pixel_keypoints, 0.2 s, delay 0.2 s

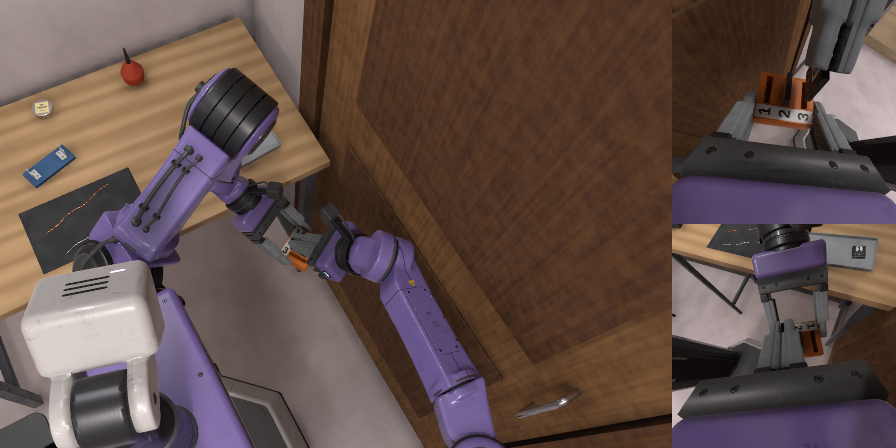R -66 35 1097, -70 -10 71, 50 -78 38, 5. L -81 38 1173, 63 63 45, -50 78 -38, 68. Camera 2002, 8 -39 -92

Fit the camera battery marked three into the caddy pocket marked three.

R509546511459540511465526509 L415468500446552502468504499
